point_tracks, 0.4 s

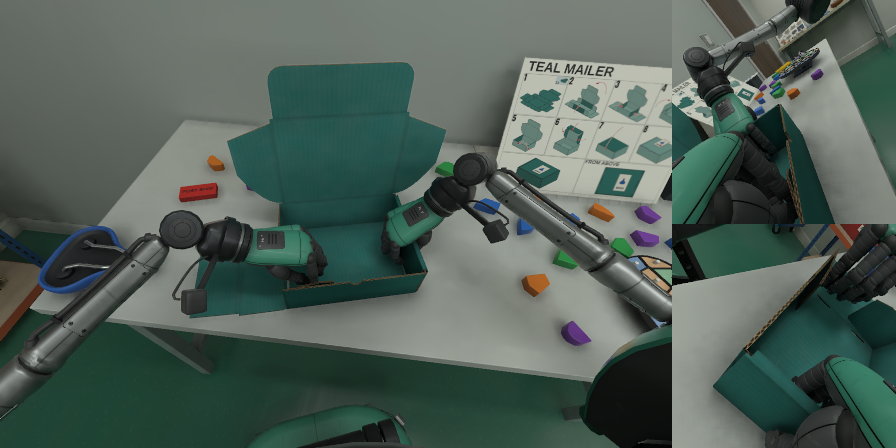R 140 65 581, 10 58 81, -96 26 -7, 3, tips 17 37 124, 23 55 125, 4 54 124, -12 52 121, -27 55 110. L -43 99 493, 32 59 74, -93 33 14, 0, tips 14 -42 124, 21 -51 126, 4 -49 125, -12 -51 121, -28 -53 109. Base. Head -13 44. Camera 508, 3 -63 -78
0: (409.9, 220.5, 0.484)
1: (408.2, 253.2, 0.582)
2: (397.8, 256.2, 0.580)
3: (0.017, 0.037, 0.124)
4: (0.023, 0.055, 0.125)
5: (0.004, 0.054, 0.124)
6: (-0.012, 0.052, 0.121)
7: (-0.027, 0.055, 0.110)
10: (278.3, 242.2, 0.404)
11: (305.2, 281.2, 0.494)
12: (315.7, 277.8, 0.491)
13: (0.014, -0.042, 0.124)
14: (0.021, -0.051, 0.126)
15: (0.004, -0.049, 0.125)
16: (-0.012, -0.051, 0.121)
17: (-0.028, -0.053, 0.109)
base: (0.000, 0.000, 0.000)
head: (-0.225, 0.767)

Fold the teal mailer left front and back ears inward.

0: (408.9, 225.4, 0.495)
1: (407.2, 257.5, 0.591)
2: (398.1, 260.1, 0.590)
3: (0.020, 0.074, 0.104)
4: (0.020, 0.038, 0.117)
5: (0.005, 0.045, 0.120)
6: (-0.012, 0.049, 0.119)
7: (-0.027, 0.055, 0.109)
10: (277.8, 240.2, 0.406)
11: (304.7, 279.7, 0.496)
12: (315.2, 276.3, 0.493)
13: (0.015, -0.044, 0.123)
14: (0.021, -0.048, 0.124)
15: (0.004, -0.049, 0.124)
16: (-0.013, -0.051, 0.121)
